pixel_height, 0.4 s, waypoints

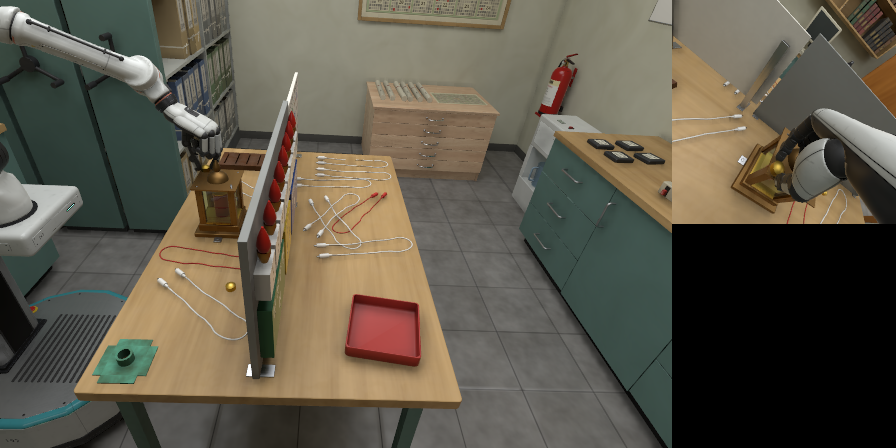R -374 560 1095, 1 100 -9, 100 -1 1, 7, tips 13 46 177, 29 85 178, 9 63 99, -14 59 89, -31 58 80. Base. Camera 753, 3 57 82, 100 -6 0

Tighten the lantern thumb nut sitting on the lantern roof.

R204163193500500500504t508496500i494504500m500500500r500500500l500500499 B500500500
